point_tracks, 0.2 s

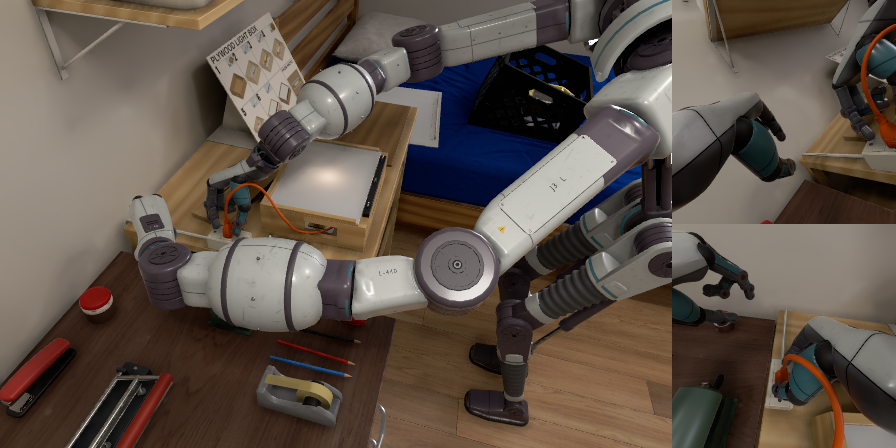R -249 2 1043, -14 93 33, -88 -27 39, 20, tips 22 30 153, 22 87 155, 9 54 92. L -381 9 947, -42 18 89, 35 94 -3, 22, tips 21 -29 153, 22 -88 154, 9 -55 93. Base. Camera 764, 4 -75 -66
0: (228.9, 172.5, 1.004)
1: (232.6, 226.1, 1.035)
2: (218.6, 221.4, 1.051)
3: (0.022, 0.030, 0.153)
4: (0.022, 0.087, 0.155)
5: (0.009, 0.054, 0.092)
10: (154.3, 215.9, 0.840)
11: (153.9, 236.7, 0.946)
12: (147.0, 217.5, 0.947)
13: (0.021, -0.029, 0.153)
14: (0.022, -0.088, 0.154)
15: (0.009, -0.055, 0.093)
base: (0.000, 0.000, 0.000)

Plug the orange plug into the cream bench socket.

0: (229.2, 171.7, 1.003)
1: (233.1, 225.4, 1.034)
2: (218.7, 220.5, 1.050)
3: (0.024, 0.028, 0.153)
5: (0.009, 0.055, 0.093)
10: (154.5, 215.9, 0.840)
11: (154.0, 236.7, 0.946)
12: (147.2, 217.7, 0.947)
13: (0.021, -0.028, 0.153)
15: (0.009, -0.054, 0.093)
